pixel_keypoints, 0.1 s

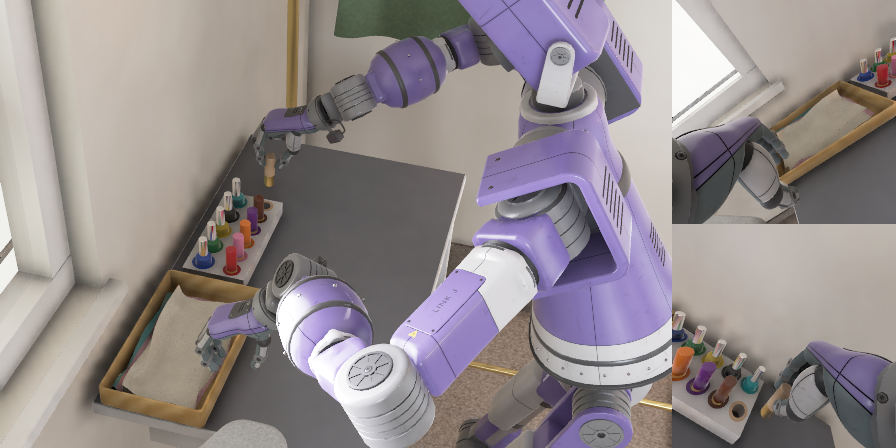R -123 -121 1994, -28 70 66, -93 -38 1, 13, tips 15 33 124, 24 61 125, 6 62 124, -11 43 56. L -149 203 1583, -5 77 64, 97 20 -16, 42, tips 15 -18 124, 21 -75 125, 4 -75 125, -12 -76 122. Base. Camera 1281, 4 -78 -63

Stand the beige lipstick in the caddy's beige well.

R448345490437420490427415490t501510497i499494498m500496498r500500500 L400612500423705500381691501t500500501i500500501m500500500r500500500 B500500500
